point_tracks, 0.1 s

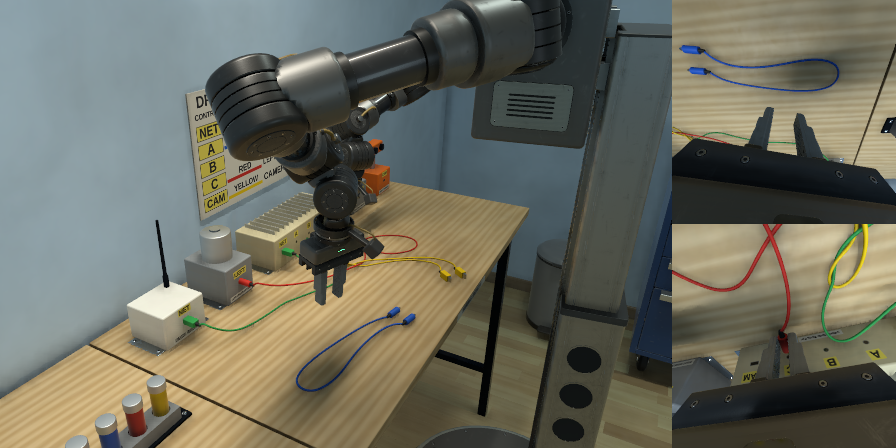R -7 2 1482, -25 81 54, -50 36 -78, 13. L -12 127 1027, -6 87 49, -76 28 -58, 30. Base. Camera 681, 0 -91 -42
0: (344.5, 185.3, 1.418)
1: (335.6, 221.3, 1.495)
2: (329.3, 225.9, 1.470)
10: (332.0, 236.1, 0.968)
11: (317.5, 297.3, 1.012)
12: (338.5, 287.8, 1.041)
base: (0.000, 0.000, 0.000)

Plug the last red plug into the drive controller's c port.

0: (343.6, 185.2, 1.419)
1: (333.6, 222.1, 1.491)
2: (329.7, 224.9, 1.476)
10: (331.8, 236.2, 0.968)
11: (317.4, 297.4, 1.012)
12: (338.3, 287.9, 1.041)
